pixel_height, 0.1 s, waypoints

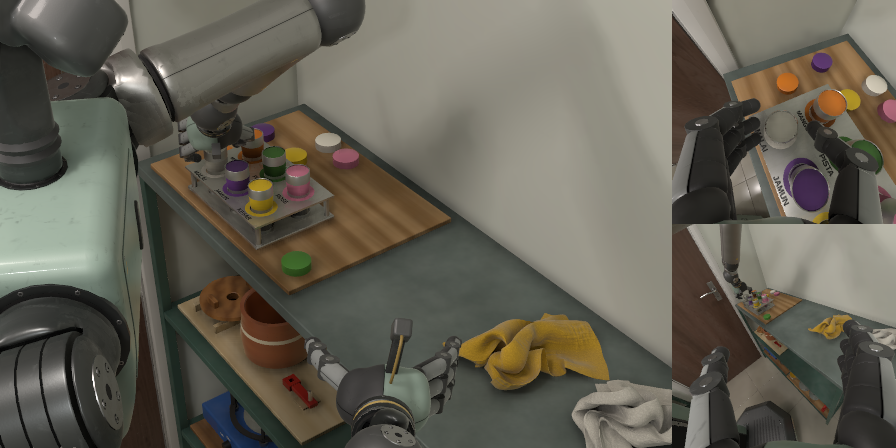R 32 804 883, 3 30 95, 99 13 -7, 126, tips 0 -75 145, 23 74 147, 0 74 147, -23 74 147. L -233 1003 1662, -10 71 70, 99 2 12, 54, tips 0 36 145, 23 -35 147, 0 -36 147, -23 -35 146. Base. Camera 1122, -1 58 81, 100 2 0

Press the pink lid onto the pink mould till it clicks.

R382357318 L213121163499501500499t500501500i500500500m500500500r500500500 B500500500
